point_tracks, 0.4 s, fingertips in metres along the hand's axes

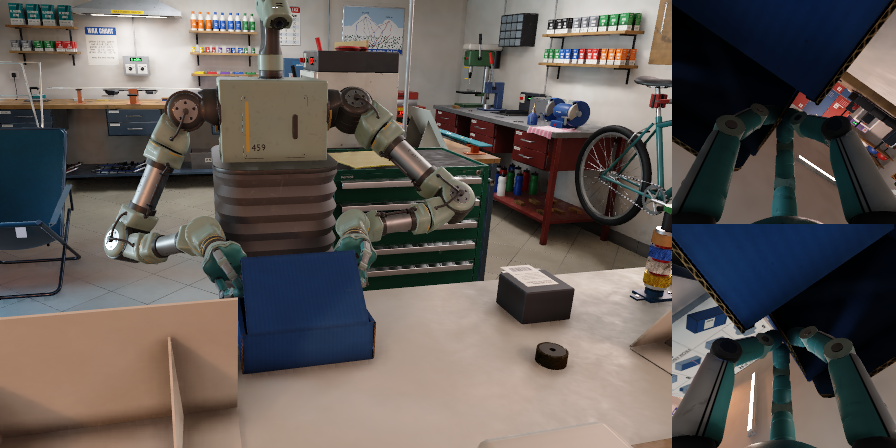R -180 118 1020, 49 38 -79, 47 -87 -13, 5, tips 0 -10 146, 11 5 148, -9 1 145. L 38 107 1071, -3 40 -92, 45 82 35, 0, tips 0 6 145, 9 -6 147, -6 -2 145. Base. Camera 1393, 2 -95 -30
0: (221.2, 257.9, 1.114)
1: (238.4, 290.3, 1.022)
2: (244.2, 279.1, 1.018)
3 thumb: (0.000, -0.010, 0.146)
4 index: (0.011, 0.005, 0.148)
5 middle: (-0.009, 0.001, 0.145)
10: (353.9, 249.4, 1.181)
11: (356.0, 279.9, 1.074)
12: (351.7, 272.1, 1.067)
13 thumb: (0.000, 0.006, 0.145)
14 index: (0.009, -0.006, 0.147)
15 middle: (-0.006, -0.002, 0.145)
base: (0.000, 0.000, 0.000)

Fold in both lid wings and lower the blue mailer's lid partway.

0: (221.2, 258.6, 1.114)
1: (233.9, 300.0, 1.024)
2: (249.0, 271.3, 1.015)
3 thumb: (0.000, -0.034, 0.145)
4 index: (0.024, 0.013, 0.147)
5 middle: (-0.028, 0.016, 0.146)
10: (353.7, 250.4, 1.180)
11: (358.3, 286.2, 1.079)
12: (348.5, 268.8, 1.063)
13 thumb: (0.000, -0.015, 0.132)
14 index: (-0.019, 0.012, 0.123)
15 middle: (0.020, 0.012, 0.123)
